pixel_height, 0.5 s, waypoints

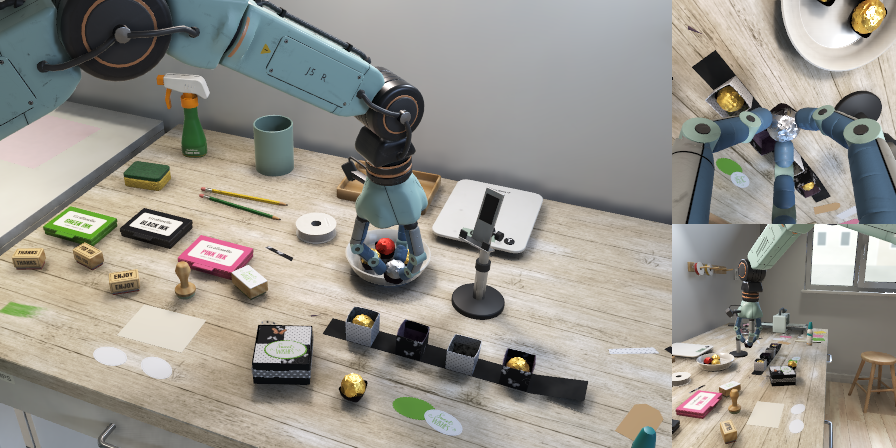R 87 639 870, 10 99 4, 99 -10 11, 24, tips 0 -20 146, 17 10 146, -18 10 147. Camera 740, 0 55 83, 100 -1 0

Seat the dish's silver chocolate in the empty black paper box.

R415301083497524511485t500504499i495497498m506496498
